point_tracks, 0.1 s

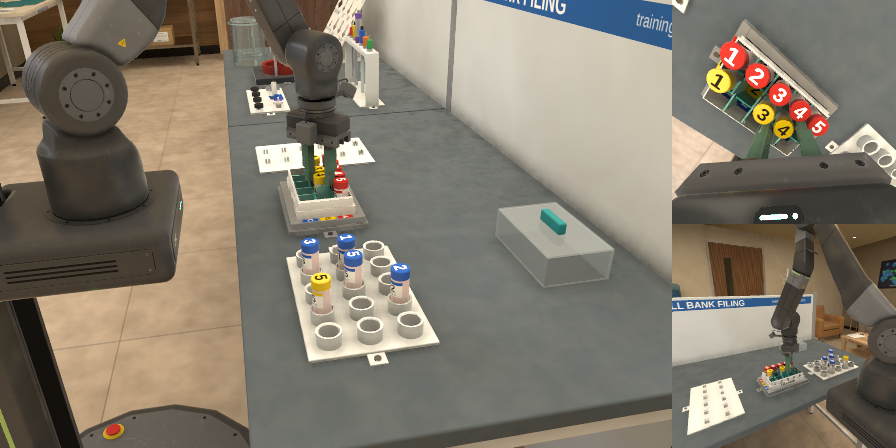R -30 -89 1094, 2 88 47, 82 25 -51, 35. Base. Camera 502, -3 -89 -46
0: (316.5, 113.2, 1.038)
1: (307.1, 172.4, 1.108)
2: (331.0, 178.5, 1.080)
base: (0.000, 0.000, 0.000)

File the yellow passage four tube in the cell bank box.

0: (316.6, 113.8, 1.038)
1: (306.2, 172.7, 1.110)
2: (332.0, 179.4, 1.079)
